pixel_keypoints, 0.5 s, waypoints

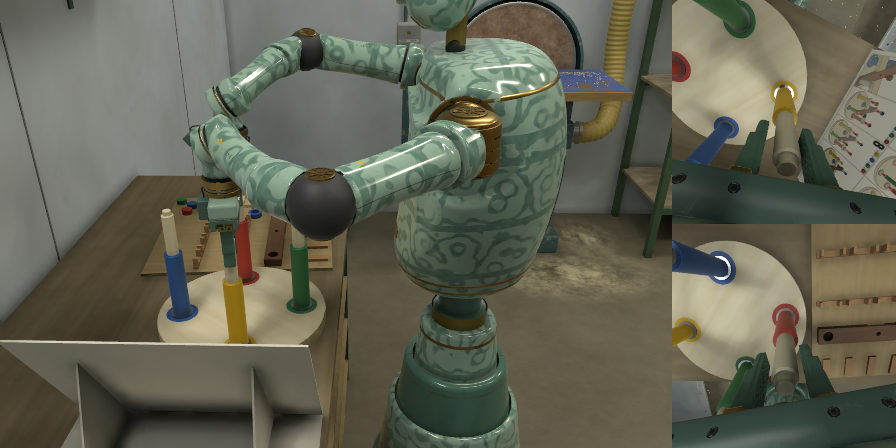R -212 -58 1324, 2 90 44, -18 -43 89, 35. L -189 54 1106, 2 90 44, 11 44 -89, 35. Base. Camera 769, -2 -89 -45

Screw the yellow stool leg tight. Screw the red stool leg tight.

R396379500412461513389457488 L386452499408548513381541486 B500500500
